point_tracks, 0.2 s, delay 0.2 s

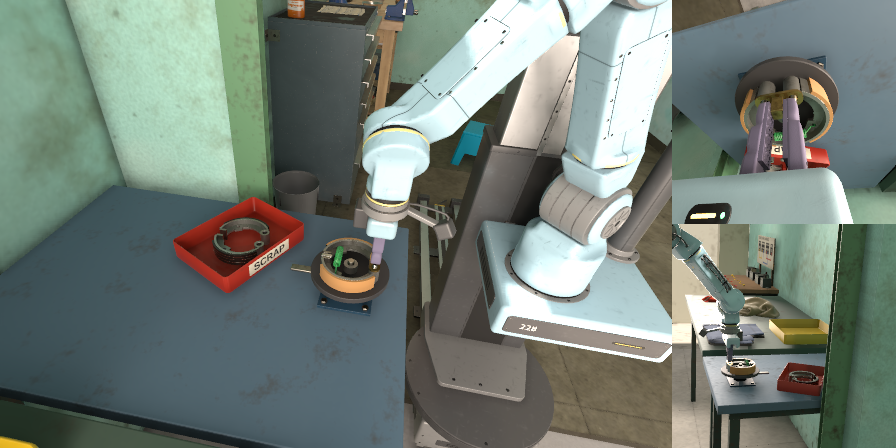R 66 49 606, -6 79 61, -16 60 -79, 10. Camera 1273, 6 -79 -61
0: (386.6, 190.9, 0.533)
1: (376.5, 247.1, 0.618)
2: (375.0, 259.5, 0.594)

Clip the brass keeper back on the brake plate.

0: (386.2, 190.7, 0.531)
1: (376.9, 243.7, 0.623)
2: (374.5, 262.4, 0.587)
